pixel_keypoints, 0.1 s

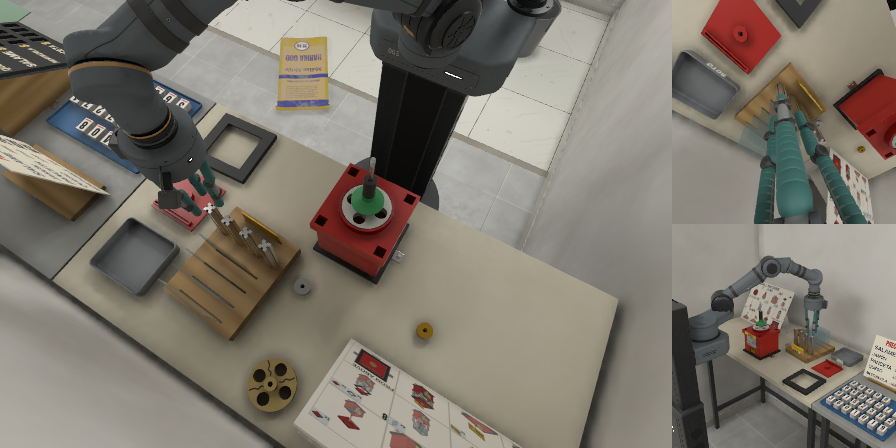R -241 -44 662, 1 41 91, 56 -76 34, 34. Base. Camera 754, -1 -41 -91

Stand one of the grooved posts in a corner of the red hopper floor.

R347419534363486529383455528
